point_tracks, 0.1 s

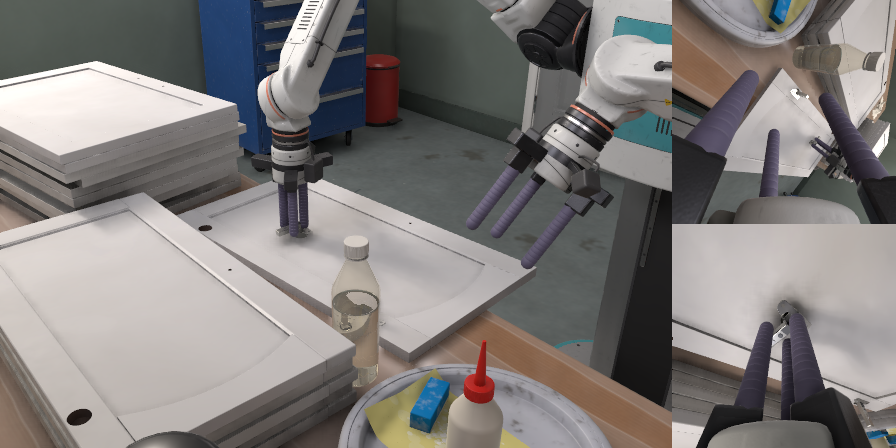R -76 2 1255, 1 89 46, 85 -25 47, 25. L 213 17 893, -56 79 24, -79 -42 -45, 81. Camera 610, -1 -89 -45
0: (290.7, 163.2, 1.201)
1: (282.4, 227.4, 1.245)
2: (303.8, 221.4, 1.266)
10: (558.5, 160.7, 0.864)
11: (472.5, 219.8, 0.870)
12: (525.3, 251.7, 0.915)

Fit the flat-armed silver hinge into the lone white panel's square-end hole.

0: (290.9, 163.8, 1.202)
1: (282.5, 227.9, 1.246)
2: (304.0, 221.9, 1.267)
10: (558.6, 160.8, 0.864)
11: (472.5, 219.8, 0.870)
12: (525.4, 251.7, 0.915)
